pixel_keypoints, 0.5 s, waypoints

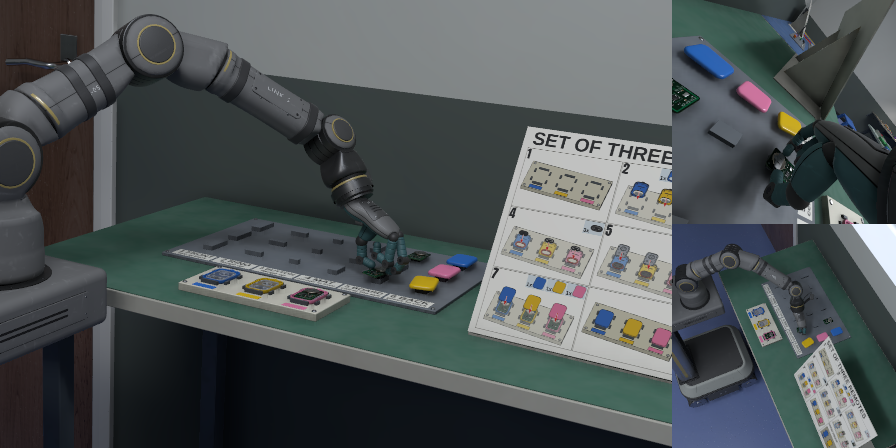R 66 75 1689, -6 96 25, 75 22 -63, 13, tips 14 21 91, 15 56 92, 5 37 55. Base. Camera 503, 6 -97 -25

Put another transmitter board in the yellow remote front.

R539438492528552490539557495t500502499i501495498m500500501 B500500500
